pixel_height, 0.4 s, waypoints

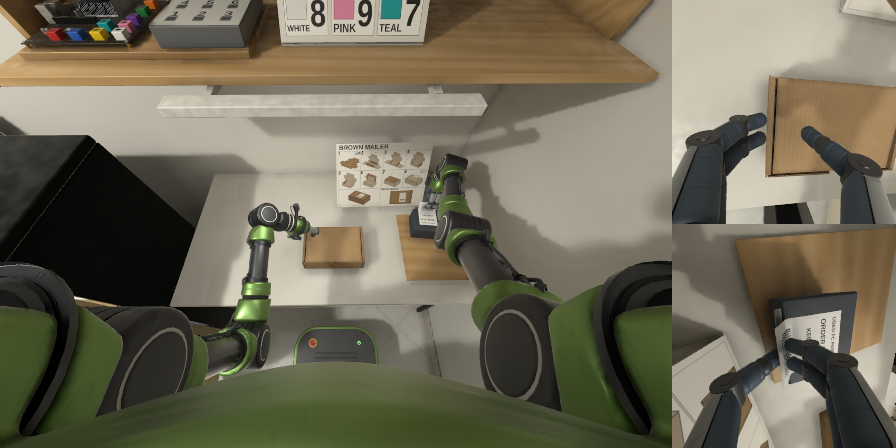R 410 817 569, -3 95 -31, -8 -31 -95, 0, tips 0 -8 146, 12 9 147, -12 9 147. L -120 788 404, 14 97 21, 99 -14 -2, 37, tips 0 27 145, 12 -27 146, -12 -27 147. Base. Head 0 60. Camera 924, 0 87 50, 100 0 0

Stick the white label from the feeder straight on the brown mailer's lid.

R428203107500500500499t500508497i500494498m500494498 L305234136500500500499t500499500i500500500m500501500 E496500
